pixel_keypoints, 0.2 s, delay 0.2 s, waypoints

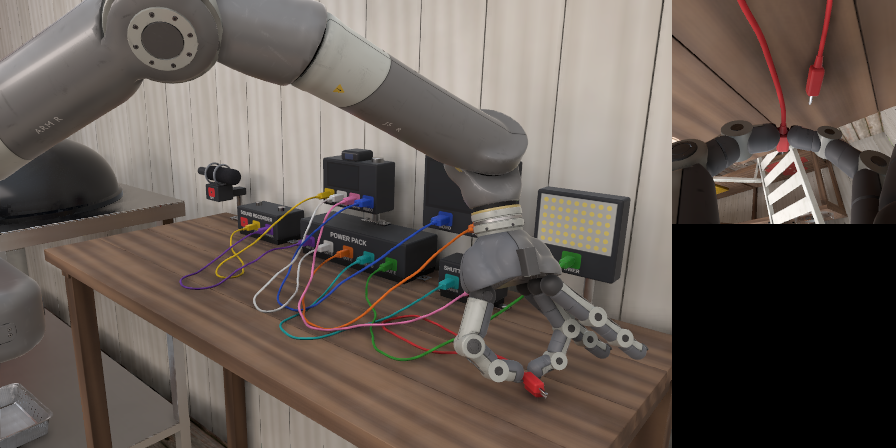R 228 182 665, 16 98 -9, 98 -14 17, 6, tips 0 -16 157, 30 121 160, 0 13 160, -30 126 155. Base. Camera 392, 0 -97 -25

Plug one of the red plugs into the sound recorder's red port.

R679492440696651421713647420t500511494i500505495m500481489r500500500 B500500500
